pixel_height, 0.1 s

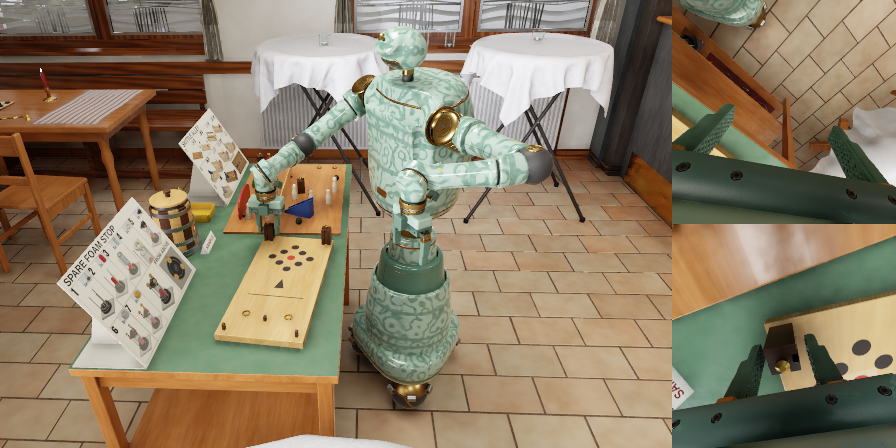R -243 880 1468, -1 100 -1, 99 1 -16, 48. L 183 744 1128, 0 100 0, 47 0 -88, 110. Base. Camera 942, -1 51 86, 100 2 0

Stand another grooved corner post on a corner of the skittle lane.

R267221089 L409248199 B500500500
